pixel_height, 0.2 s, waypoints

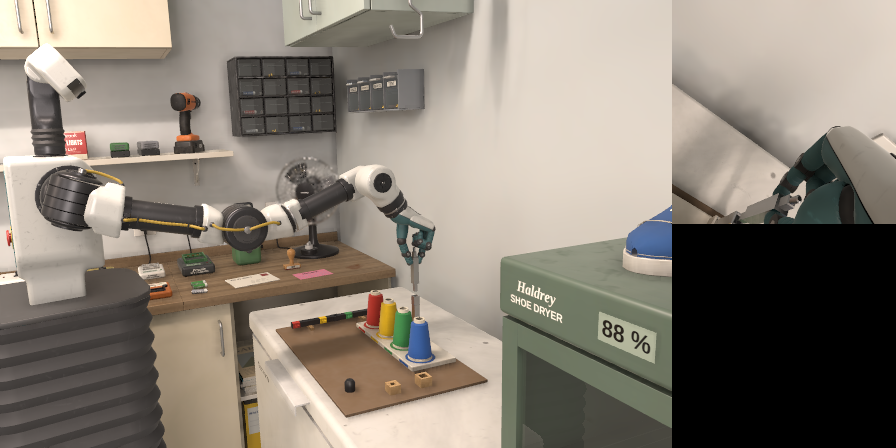R 174 338 1297, 0 100 0, 93 0 37, 3, tips 15 33 124, 16 57 125, 7 45 63, -10 43 56, -22 42 51. Base. Camera 545, -1 19 98, 100 4 0

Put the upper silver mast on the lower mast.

R414259204500501500498t501513495i502487495r500499500l500500500 B500500500
